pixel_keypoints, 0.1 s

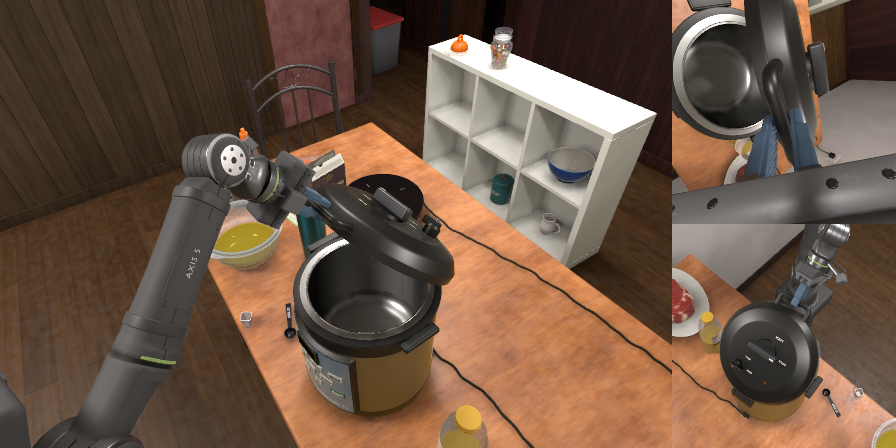R -31 -29 806, 60 26 76, 56 -82 -16, 15. Camera 1115, -8 -74 -67

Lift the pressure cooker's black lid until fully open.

R449406493495447491504425490
